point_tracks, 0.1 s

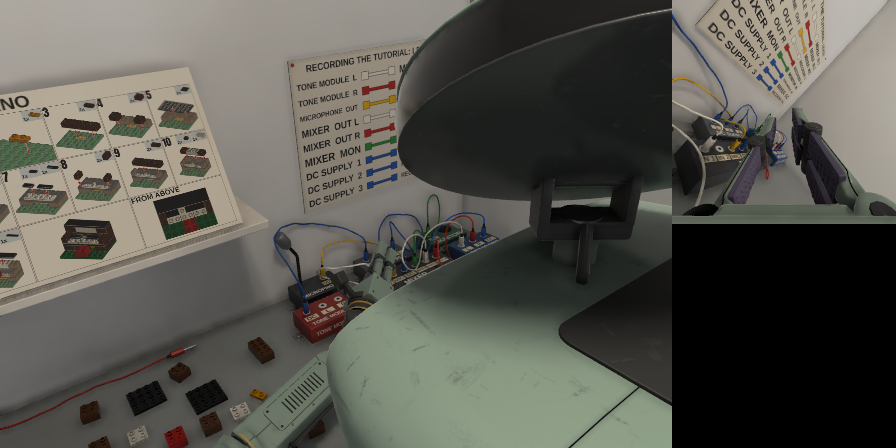R 95 68 1034, 27 -63 73, 59 -49 -64, 20. Base. Camera 706, -8 -90 -43
0: (367.3, 297.3, 0.946)
1: (374.1, 259.3, 1.047)
2: (386.4, 250.8, 1.021)
base: (0.000, 0.000, 0.000)

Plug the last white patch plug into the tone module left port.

0: (355.4, 301.8, 0.945)
1: (371.9, 266.1, 1.043)
2: (383.6, 258.4, 1.015)
